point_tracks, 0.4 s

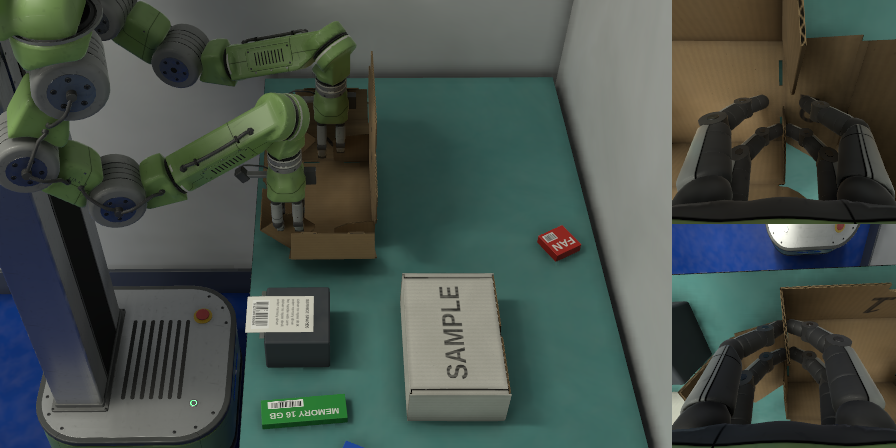R -85 -2 1744, 2 70 71, 1 -71 70, 0, tips 18 -5 145, 18 9 146, -18 11 146, -18 -2 144. L -9 -163 1922, 0 65 76, 1 -76 65, 33, tips 19 24 147, 18 -25 146, -18 -6 145, -18 7 144. Base. Camera 1355, 0 -68 -74
0: (285.2, 174.4, 1.659)
1: (288.9, 225.9, 1.737)
2: (289.4, 218.3, 1.751)
3: (0.018, -0.005, 0.145)
4: (0.018, 0.009, 0.146)
5: (-0.018, 0.011, 0.146)
6: (-0.018, -0.002, 0.144)
10: (330.2, 99.1, 1.831)
11: (330.8, 134.3, 1.939)
12: (330.5, 152.4, 1.904)
13: (0.019, 0.024, 0.147)
14: (0.018, -0.025, 0.146)
15: (-0.018, -0.006, 0.145)
16: (-0.018, 0.007, 0.144)
base: (0.000, 0.000, 0.000)

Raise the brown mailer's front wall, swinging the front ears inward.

0: (287.3, 176.0, 1.661)
1: (289.4, 228.2, 1.738)
2: (289.9, 219.0, 1.755)
3: (0.018, -0.020, 0.146)
4: (0.018, 0.018, 0.146)
5: (-0.018, -0.003, 0.140)
6: (-0.018, -0.003, 0.143)
10: (330.6, 99.8, 1.832)
11: (330.9, 135.0, 1.940)
12: (330.5, 152.9, 1.906)
14: (0.018, -0.024, 0.147)
15: (-0.018, 0.010, 0.136)
16: (-0.018, -0.009, 0.136)
